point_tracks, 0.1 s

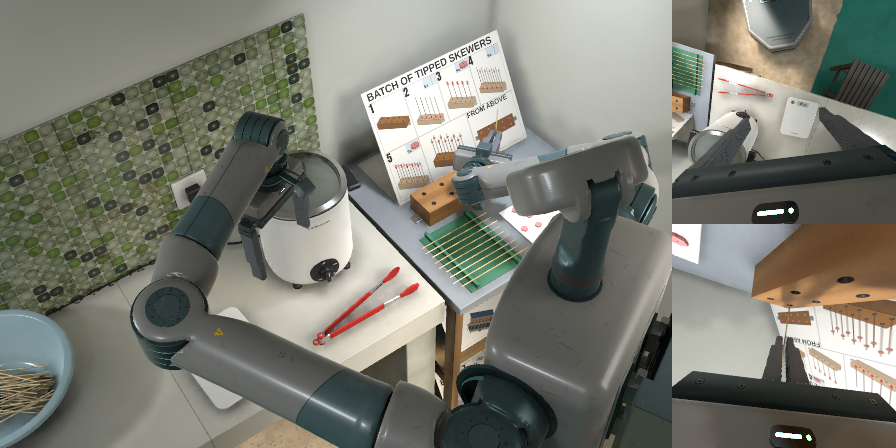R 395 -216 2057, 36 -51 78, -93 -22 29, 7. L -97 39 1480, 8 68 73, -53 65 -54, 128. Base. Camera 1518, -8 -67 -74
0: (483.3, 157.5, 1.963)
1: (499.4, 137.0, 2.053)
2: (488.8, 134.9, 2.061)
10: (271.7, 197.9, 1.392)
11: (256.6, 273.2, 1.440)
12: (303.4, 218.0, 1.520)
base: (0.000, 0.000, 0.000)

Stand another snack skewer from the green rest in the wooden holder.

0: (482.0, 159.4, 1.954)
1: (498.7, 139.2, 2.044)
2: (487.3, 137.0, 2.053)
10: (271.7, 198.0, 1.392)
11: (256.6, 273.2, 1.440)
12: (303.4, 218.0, 1.520)
base: (0.000, 0.000, 0.001)
